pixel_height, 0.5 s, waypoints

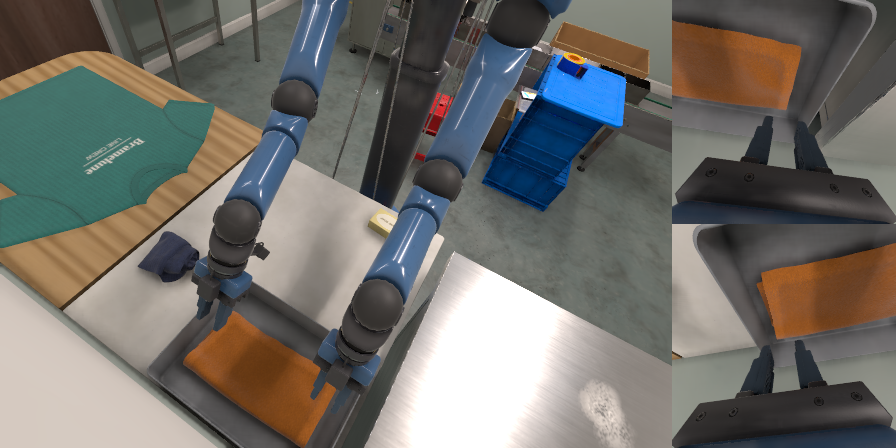R -167 672 253, -25 88 -41, 86 0 -51, 32. L 62 671 116, -25 88 -42, 86 0 -52, 32. Base. Camera 800, 9 80 59, 99 -11 0

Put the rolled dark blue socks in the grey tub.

R208311129501510495515 L333376131499514497521 B500500500
